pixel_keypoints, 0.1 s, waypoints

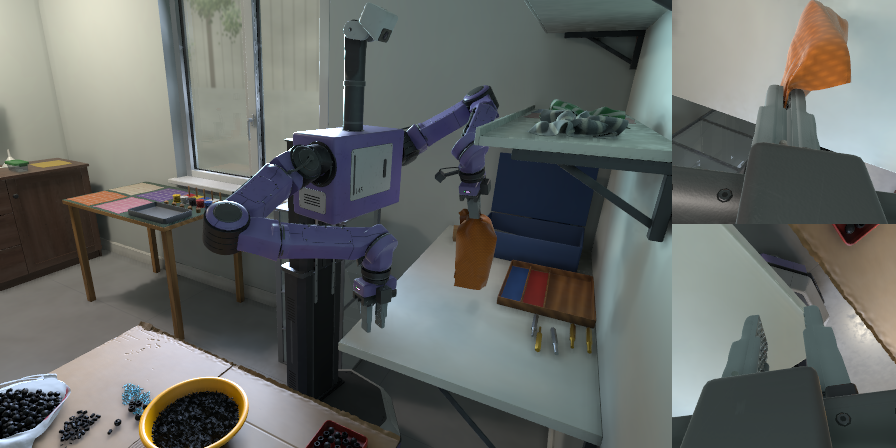R 91 244 1000, -2 95 32, -87 15 -48, 30. L 410 -32 1203, 26 79 56, -50 60 -62, 3. Base. Camera 651, 2 -94 -33

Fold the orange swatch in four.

R538581499544643500527651500 L634431500636487497638478502 B500500500
